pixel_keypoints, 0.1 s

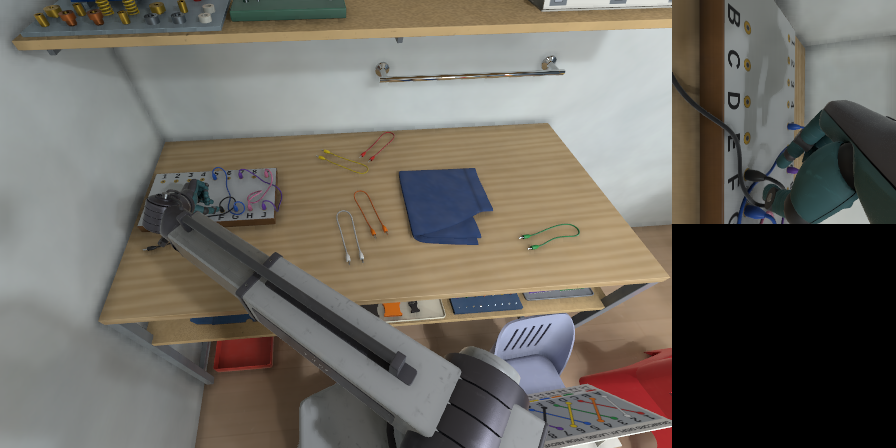R -356 -55 911, 50 12 86, -63 -62 46, 5, tips 15 30 122, 15 65 123, 6 36 87, -8 31 77, -18 32 67. Base. Head -5 53. Camera 1606, 0 -60 -80

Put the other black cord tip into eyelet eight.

R332450481371473486368467482t500500500i500499500m500500500r500500501l500500503 B500500500
